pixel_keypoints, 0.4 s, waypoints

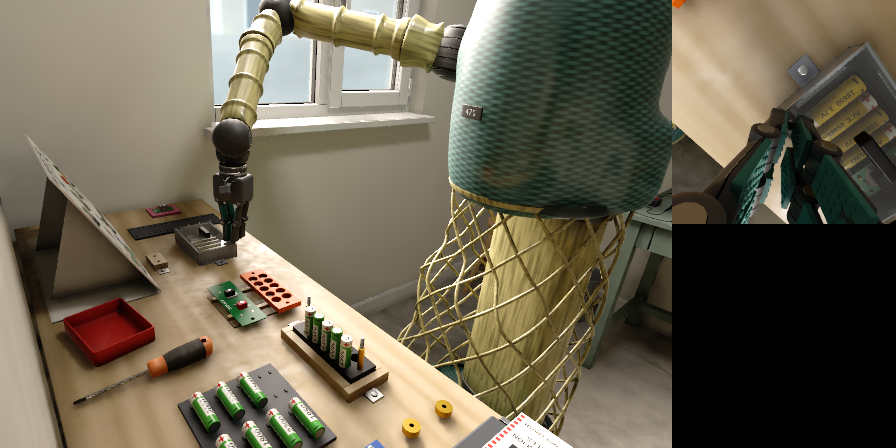R -249 21 1038, -7 92 37, -94 -18 27, 8. Base. Camera 484, 6 -92 -38

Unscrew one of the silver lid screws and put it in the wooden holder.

R400442494403518482399508505
